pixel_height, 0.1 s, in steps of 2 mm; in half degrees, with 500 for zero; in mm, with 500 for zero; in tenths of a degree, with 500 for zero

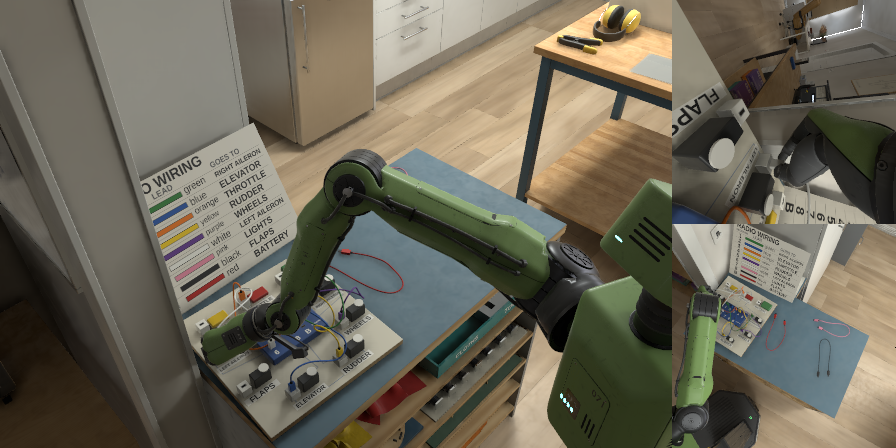R -284 1004 779, -43 73 53, -80 -4 -60, 0, tips 14 36 124, 16 57 126, 7 45 62, -10 43 55. Base. Camera 1941, -3 66 75, 100 4 0

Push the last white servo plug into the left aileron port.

R215349468500500500499t500499500i500501500m500500501r500500500 B500500500
